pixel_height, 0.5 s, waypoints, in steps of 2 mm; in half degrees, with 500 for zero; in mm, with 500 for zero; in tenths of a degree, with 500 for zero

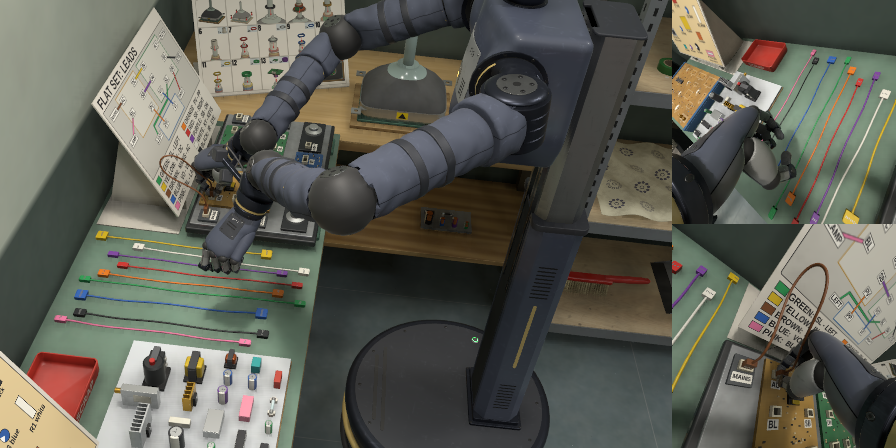R -198 1079 1339, -2 99 16, -92 -8 37, 0, tips 11 37 123, 16 53 125, 6 45 63, -10 43 56, -22 41 51. L -138 1028 1073, 1 96 29, 64 -23 74, 10, tips 17 -29 107, 18 -65 108, 6 -43 74, -10 -40 66, -22 -39 60. Base. Camera 1899, 5 65 76, 100 -7 0

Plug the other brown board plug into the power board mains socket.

R210191409500499499501t507521492i504480491m500500500r500500500l501500500 L246313415470440491499t501500500i500500500m500499500r500500499l500500500 B500500500
